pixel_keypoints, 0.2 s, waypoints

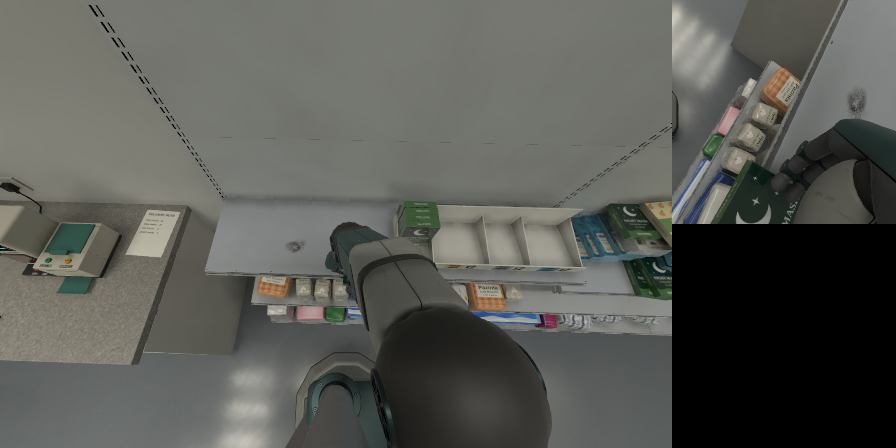R 48 135 723, 55 44 71, -78 -2 62, 36, tips 15 21 124, 21 72 125, 4 72 126. Base. Head 90 62. Camera 890, 0 -47 -88

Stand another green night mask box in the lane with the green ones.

R495570484529571500509576500t500500500i500501500m500500500 B500500500 E499500
